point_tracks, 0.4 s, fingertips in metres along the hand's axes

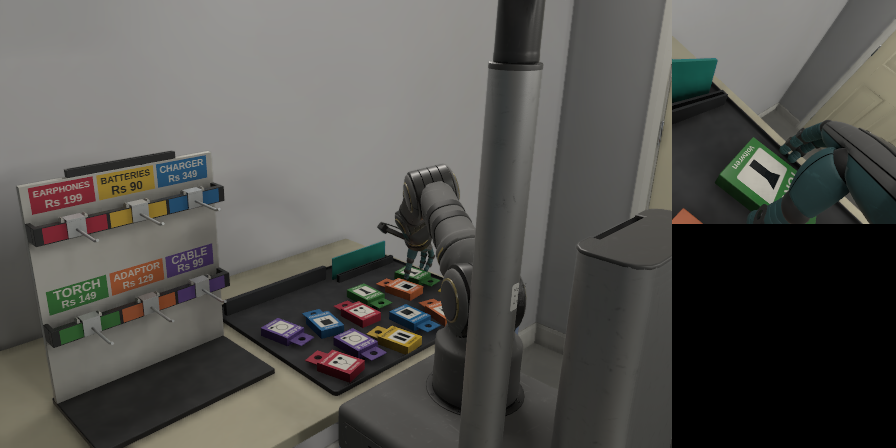R 203 119 1597, -16 88 46, 65 -26 72, 65, tips 12 0 105, 18 78 105, 3 78 105. Base. Camera 682, 0 -94 -34
0: (425.0, 228.4, 1.542)
1: (405.0, 274.6, 1.566)
2: (423.6, 264.3, 1.628)
3 thumb: (0.012, 0.000, 0.105)
4 index: (0.018, 0.078, 0.105)
5 middle: (0.003, 0.078, 0.105)
base: (0.000, 0.000, 0.000)

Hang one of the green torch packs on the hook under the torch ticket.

0: (424.3, 233.4, 1.547)
1: (404.4, 279.3, 1.571)
2: (422.8, 268.8, 1.632)
3 thumb: (0.012, 0.001, 0.105)
5 middle: (0.003, 0.079, 0.105)
